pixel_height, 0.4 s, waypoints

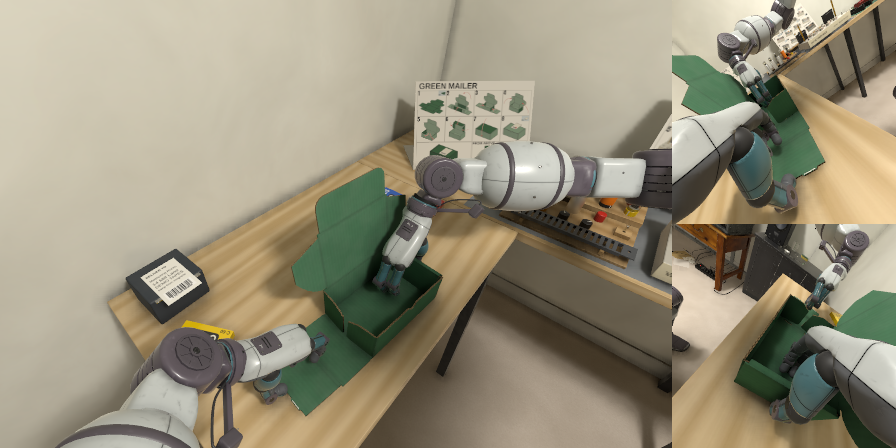R 155 590 507, 6 100 6, -73 9 -68, 52, tips 21 19 153, 30 89 154, 6 92 154. L -68 599 290, 14 98 14, -72 20 -66, 36, tips 23 -19 141, 23 -96 142, 8 -54 93. Base. Camera 615, 0 64 77, 100 0 0

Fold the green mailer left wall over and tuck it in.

R400280016502500499485t501507499i500502501m500500500 L298361049524501474494t499494497i499500500m500500500 B500500500
